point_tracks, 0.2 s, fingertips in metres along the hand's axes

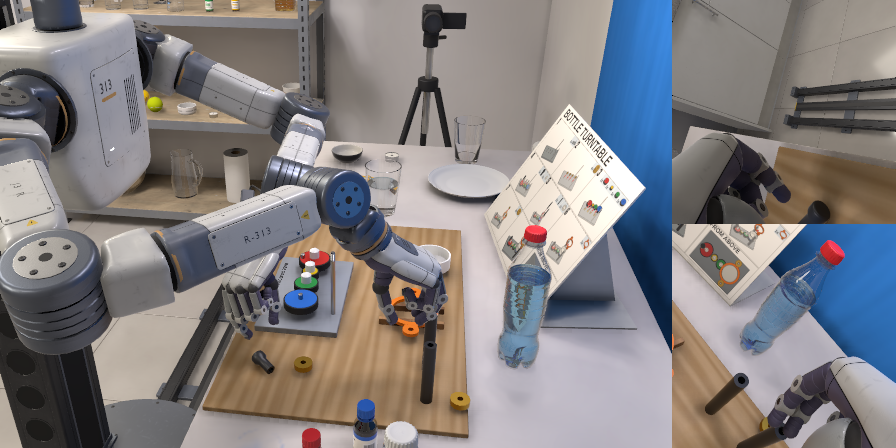R 96 124 920, 0 88 47, 98 -9 16, 21, tips 15 28 124, 24 65 125, 6 65 125, -10 40 66, -21 39 60. L -117 154 1028, 22 93 30, 74 -36 56, 19, tips 15 -23 124, 15 -71 125, 6 -43 74, -10 -40 66, -22 -39 60. Camera 689, 0 -89 -46
0: (409.2, 236.6, 0.864)
1: (390.1, 314.5, 0.917)
2: (419.2, 311.2, 0.924)
3 thumb: (0.015, 0.028, 0.124)
4 index: (0.024, 0.065, 0.125)
5 middle: (0.006, 0.065, 0.125)
6 ring: (-0.010, 0.040, 0.066)
7 little: (-0.021, 0.039, 0.060)
10: (237.9, 251.4, 0.992)
11: (269.0, 317.2, 1.039)
12: (248.3, 328.5, 1.016)
13 thumb: (0.015, -0.023, 0.124)
14 index: (0.015, -0.071, 0.125)
15 middle: (0.006, -0.043, 0.074)
16 ring: (-0.010, -0.040, 0.066)
17 little: (-0.022, -0.039, 0.060)

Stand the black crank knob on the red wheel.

0: (409.0, 236.6, 0.865)
1: (389.9, 314.5, 0.917)
2: (419.2, 311.2, 0.924)
3 thumb: (0.015, 0.029, 0.124)
10: (235.4, 264.8, 0.992)
11: (266.6, 330.7, 1.036)
12: (245.2, 342.0, 1.015)
13 thumb: (0.015, -0.023, 0.125)
14 index: (0.015, -0.070, 0.125)
15 middle: (0.006, -0.044, 0.074)
17 little: (-0.021, -0.039, 0.060)
